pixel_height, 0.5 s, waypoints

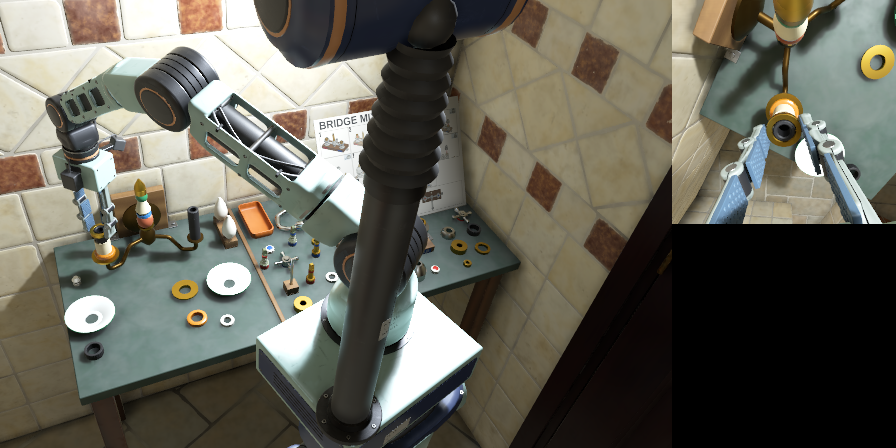R -423 889 939, 0 100 0, 94 0 -35, 39. Base. Camera 1049, 6 67 74, 100 -9 0

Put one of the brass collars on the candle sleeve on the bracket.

R099230140500500500496 B500500500
